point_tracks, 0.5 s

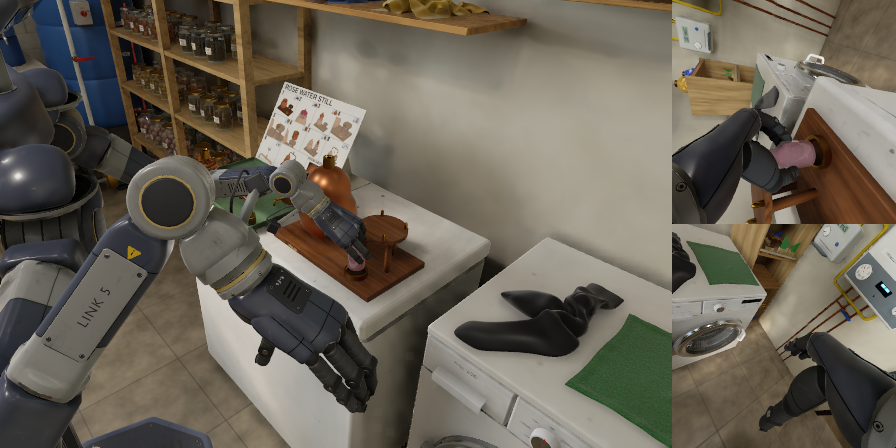R -25 157 497, 1 83 55, 96 15 -25, 96, tips 15 -12 123, 21 106 124, 4 106 125, -13 107 122, -28 104 102. L 46 67 1081, 46 52 72, -59 -43 69, 34, tips 15 -21 124, 24 -70 125, 6 -70 125, -10 -43 56, -22 -42 51. Base. Camera 712, 2 -85 -53
0: (306.5, 283.3, 0.431)
1: (262.8, 355.7, 0.512)
2: (363.7, 380.4, 0.482)
3: (0.015, -0.012, 0.123)
4: (0.021, 0.106, 0.124)
5: (0.004, 0.106, 0.125)
6: (-0.013, 0.107, 0.122)
7: (-0.028, 0.104, 0.102)
10: (331.0, 225.1, 0.995)
11: (347.8, 246.1, 1.100)
12: (361.9, 256.9, 1.062)
13: (0.015, -0.021, 0.124)
14: (0.024, -0.070, 0.125)
15: (0.006, -0.070, 0.125)
16: (-0.010, -0.043, 0.056)
17: (-0.022, -0.042, 0.051)
base: (0.000, 0.000, 0.000)

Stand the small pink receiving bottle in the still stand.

0: (306.6, 283.3, 0.431)
1: (262.9, 355.8, 0.512)
2: (363.9, 380.5, 0.482)
10: (331.9, 228.9, 1.001)
11: (350.0, 251.4, 1.100)
12: (360.3, 259.3, 1.073)
13: (0.017, -0.051, 0.115)
14: (0.022, -0.052, 0.120)
15: (0.006, -0.055, 0.119)
16: (-0.010, -0.044, 0.056)
